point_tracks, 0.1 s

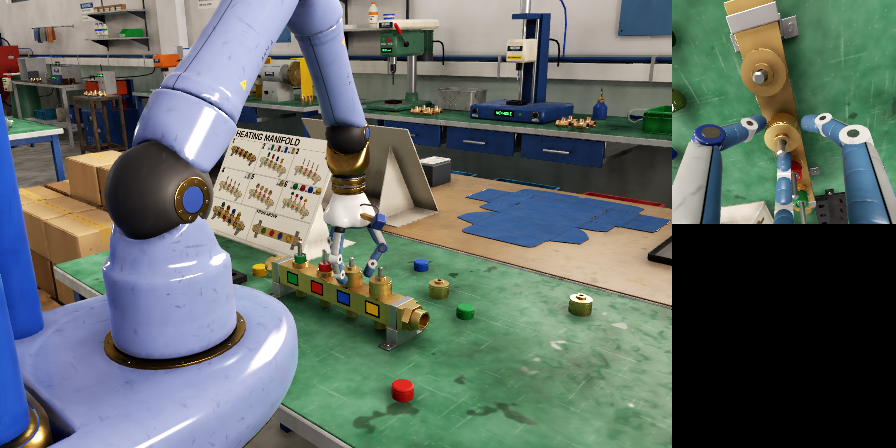R 26 85 1092, 3 95 30, -100 4 -3, 46, tips 0 -31 147, 27 15 147, -27 16 146. Base. Camera 506, -3 -95 -30
0: (348.1, 206.1, 1.056)
1: (367.5, 268.7, 1.093)
2: (331.3, 270.1, 1.091)
3: (0.000, -0.031, 0.147)
4: (0.027, 0.015, 0.147)
5: (-0.027, 0.016, 0.146)
base: (0.000, 0.000, 0.000)

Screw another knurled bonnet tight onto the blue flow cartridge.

0: (348.2, 206.0, 1.056)
1: (365.3, 268.8, 1.093)
2: (333.5, 270.0, 1.091)
3: (0.000, -0.026, 0.147)
4: (0.023, 0.013, 0.147)
5: (-0.023, 0.014, 0.146)
